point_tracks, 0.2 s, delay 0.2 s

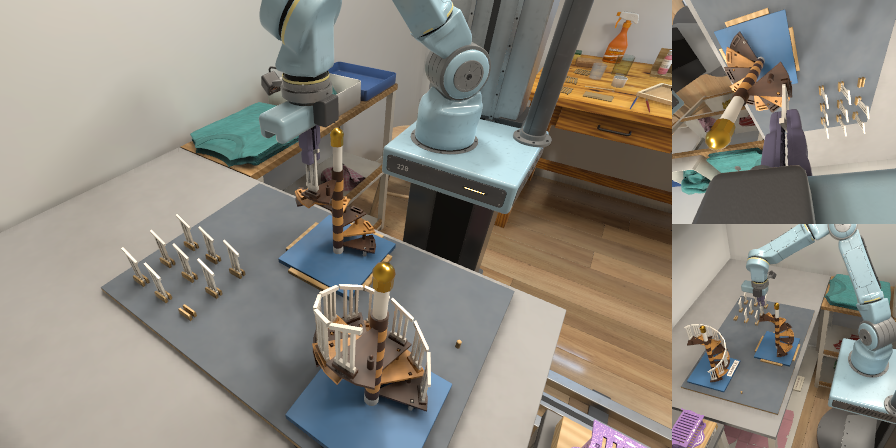R -38 -108 579, 2 77 64, -59 53 -61, 3. Base. Camera 566, -1 -77 -64
0: (304.7, 72.2, 0.502)
1: (315.1, 149.3, 0.586)
2: (305.5, 155.6, 0.572)
base: (0.000, 0.000, 0.000)

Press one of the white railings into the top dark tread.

0: (305.4, 77.0, 0.506)
1: (314.6, 153.4, 0.589)
2: (306.1, 158.9, 0.577)
